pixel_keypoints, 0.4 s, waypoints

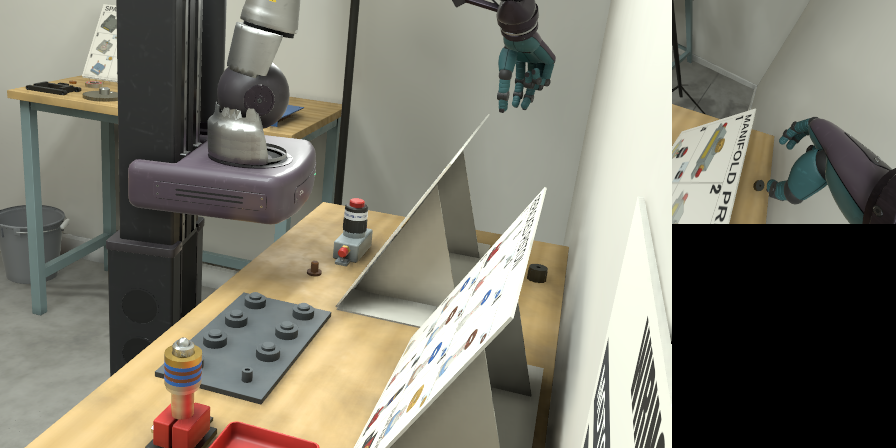R 308 -212 1330, -9 94 32, 60 -21 77, 56, tips 15 11 124, 24 82 125, 6 82 125, -10 40 66, -22 39 59. Base. Camera 536, 8 -94 -34

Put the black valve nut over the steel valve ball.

R686212498674323495676312503t500500500i500499500m500500500r500500500l500500500 B500500500
